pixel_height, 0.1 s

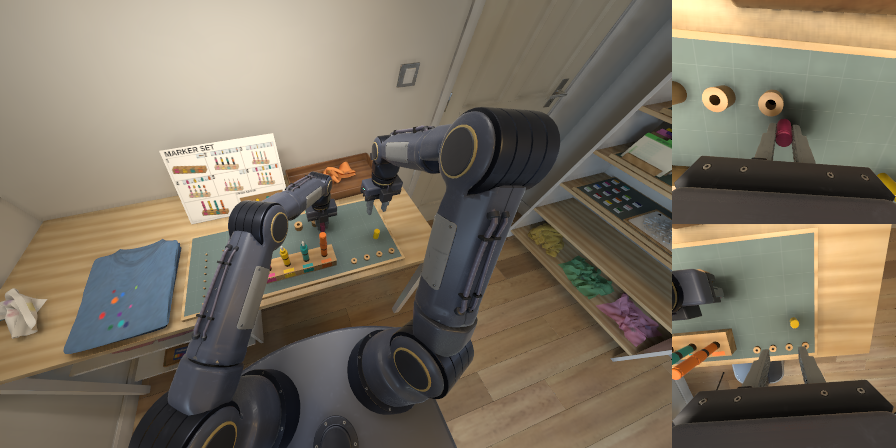R 133 551 486, 0 100 0, 96 0 28, 40. L -55 710 537, 0 100 0, 96 0 28, 21. Base. Camera 758, 0 79 61, 100 0 0

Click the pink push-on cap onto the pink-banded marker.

R376208207 L321225048500500500494 B500500500
